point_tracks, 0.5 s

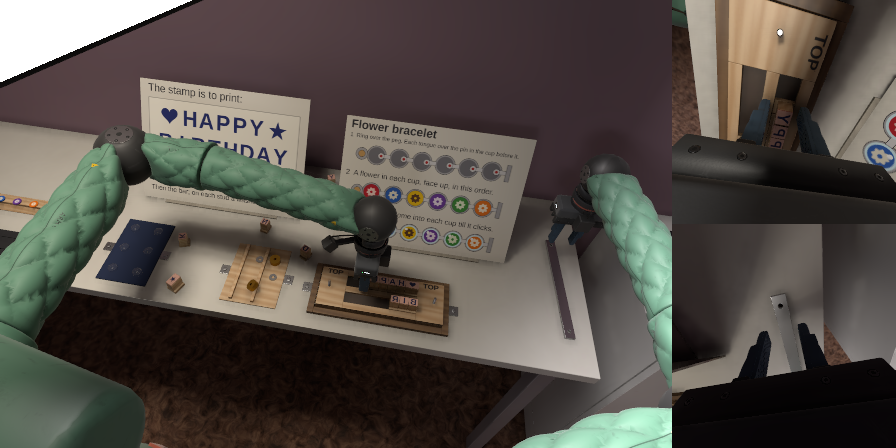R 537 33 1099, -3 63 78, 99 11 -5, 36. L 65 122 1042, -3 63 77, 17 -76 63, 36. Camera 1724, 3 -63 -78
0: (584.3, 203.4, 1.006)
1: (549.6, 235.5, 1.100)
2: (573.6, 238.2, 1.098)
10: (368.9, 245.3, 0.949)
11: (365.7, 267.0, 1.059)
12: (362.5, 287.7, 1.024)

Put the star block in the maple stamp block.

0: (584.3, 203.3, 1.006)
1: (549.6, 235.5, 1.100)
2: (573.5, 238.1, 1.098)
10: (363.1, 237.0, 0.926)
11: (361.3, 259.8, 1.036)
12: (356.2, 280.5, 1.002)
